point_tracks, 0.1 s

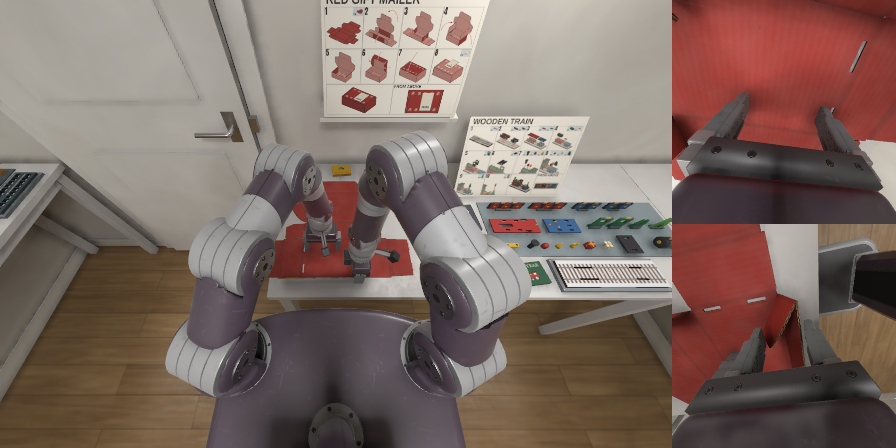R 69 146 787, 1 55 84, 1 84 -55, 55. L -46 80 893, 0 54 84, -100 0 0, 94. Base. Head 0 57. Camera 809, 0 -54 -84
0: (360.0, 252.4, 0.687)
1: (356.4, 258.8, 0.808)
2: (357.8, 281.2, 0.767)
10: (320.3, 227.8, 0.792)
11: (305.9, 245.6, 0.893)
12: (338.1, 245.5, 0.893)
base: (0.000, 0.000, 0.000)
head: (-0.001, 1.000)

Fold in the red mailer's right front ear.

0: (361.0, 248.4, 0.676)
1: (357.0, 252.7, 0.802)
2: (358.8, 281.5, 0.750)
10: (318.2, 225.4, 0.782)
11: (305.5, 243.7, 0.883)
12: (334.8, 243.7, 0.883)
